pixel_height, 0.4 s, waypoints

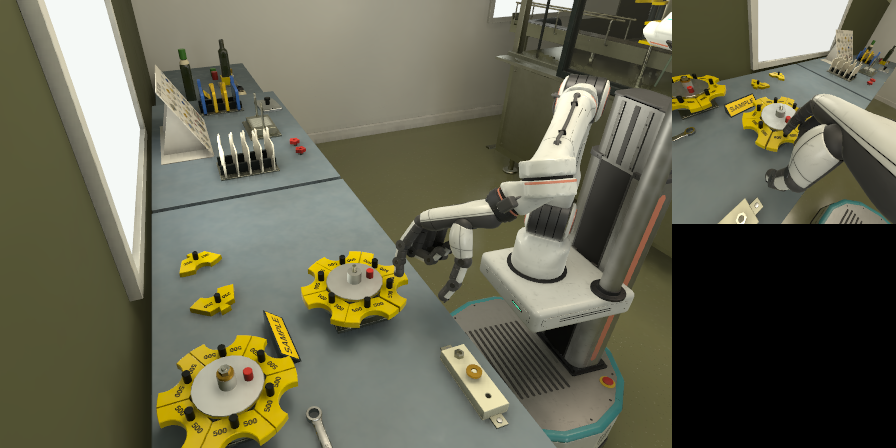R 156 572 670, -31 90 -30, -75 -4 66, 52, tips 22 17 177, 22 120 178, 9 62 106, -14 57 94, -30 56 85. Camera 700, -1 55 84, 100 3 0

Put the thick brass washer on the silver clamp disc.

R458310098523493477479t500511485i502479478m500500500r500500500l500500500
